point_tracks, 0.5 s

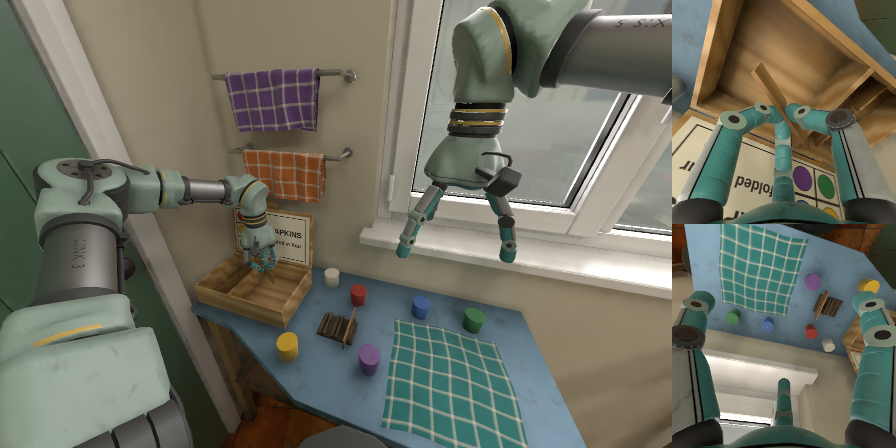R 170 19 351, 0 88 47, -83 -26 49, 142, tips 0 -82 147, 71 41 147, -71 41 147. L -215 131 677, 1 88 47, -73 33 -60, 0, tips 0 10 144, 5 -4 142, -5 -4 142. Base. Head 34 28. Camera 550, 0 -88 -47
0: (464.3, 157.1, 0.295)
1: (505.9, 252.2, 0.311)
2: (394.1, 221.8, 0.391)
3: (0.000, -0.082, 0.147)
4: (0.071, 0.041, 0.147)
5: (-0.071, 0.041, 0.147)
10: (256.9, 231.9, 0.621)
11: (260.7, 267.7, 0.671)
12: (266.8, 264.8, 0.683)
13: (0.000, 0.010, 0.144)
14: (0.005, -0.004, 0.142)
15: (-0.005, -0.004, 0.142)
base: (0.000, 0.000, 0.000)
head: (0.593, 0.486)

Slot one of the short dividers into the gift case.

0: (464.4, 157.3, 0.295)
1: (505.9, 252.3, 0.311)
2: (394.1, 221.8, 0.391)
10: (233.6, 224.1, 0.665)
11: (236.8, 260.5, 0.705)
12: (246.4, 253.4, 0.738)
13: (0.000, -0.012, 0.130)
14: (-0.019, 0.011, 0.121)
15: (0.019, 0.011, 0.121)
